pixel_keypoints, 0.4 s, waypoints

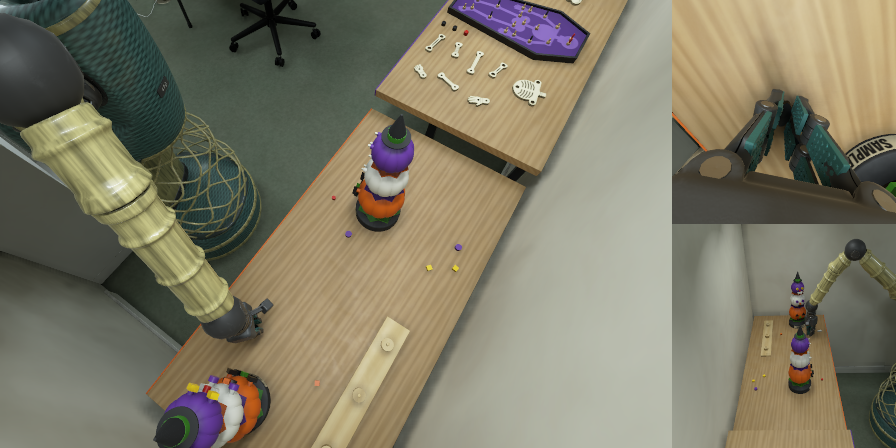R -223 274 886, 1 38 92, 25 89 -37, 13. Base. Camera 947, -1 -38 -92

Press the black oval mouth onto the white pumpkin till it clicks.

R407617462421627462422641462 B500500500
